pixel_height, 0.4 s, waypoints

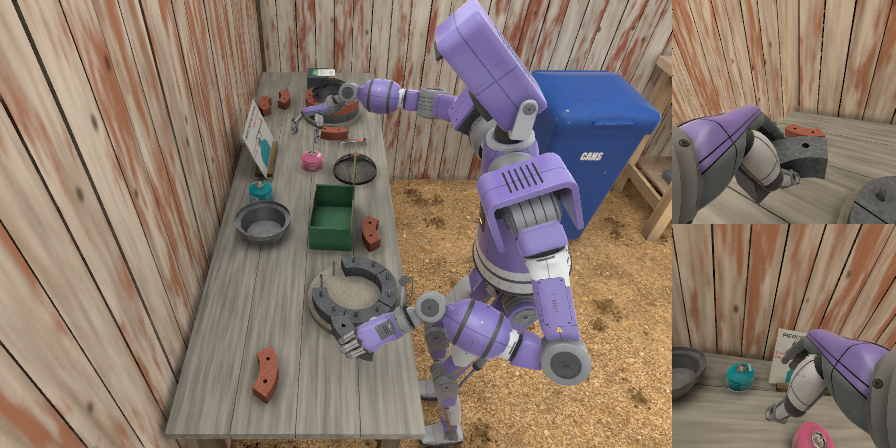R -106 895 1472, -31 91 -29, -93 -22 31, 69, tips 14 5 125, 21 89 126, 3 89 126, -13 89 122. L 43 981 666, -51 82 28, 73 23 65, 39, tips 16 -17 125, 20 -72 125, 4 -71 125, -12 -68 121. Base. Camera 1109, 0 67 74, 100 -1 0

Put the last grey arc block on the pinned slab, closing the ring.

R304135214500500500499t500500500i500500500m500500500r500500500 L339313146501535500485t501459485i500523493m501513496r501505498 B500500500
